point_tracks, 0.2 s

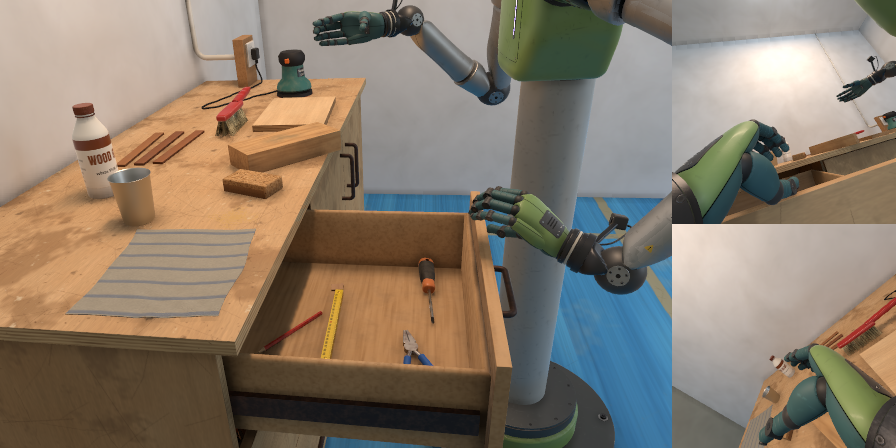R 9 -456 1251, -42 46 -78, -91 -17 39, 96, tips 15 -12 123, 21 106 124, 4 106 125, -13 107 122, -28 104 102. L 264 -14 942, -65 4 76, 48 79 37, 39, tips 15 -20 124, 21 -74 125, 4 -74 125, -13 -75 122, -28 -77 109. Camera 646, -5 -89 -45
0: (358.9, 17.3, 1.345)
1: (362.1, 26.7, 1.229)
2: (316.5, 25.1, 1.273)
3: (0.015, -0.012, 0.123)
4: (0.021, 0.106, 0.124)
5: (0.004, 0.106, 0.125)
6: (-0.013, 0.107, 0.122)
7: (-0.028, 0.104, 0.102)
10: (552.6, 211.1, 0.850)
11: (493.3, 228.3, 0.952)
12: (480.4, 201.1, 0.931)
13: (0.015, -0.020, 0.124)
14: (0.021, -0.074, 0.125)
15: (0.004, -0.074, 0.125)
16: (-0.013, -0.075, 0.122)
17: (-0.028, -0.077, 0.109)

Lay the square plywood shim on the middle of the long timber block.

0: (358.9, 17.3, 1.345)
1: (362.1, 26.8, 1.229)
2: (316.5, 25.1, 1.274)
10: (523.0, 193.0, 0.862)
11: (471.0, 212.4, 0.968)
12: (456.5, 185.5, 0.948)
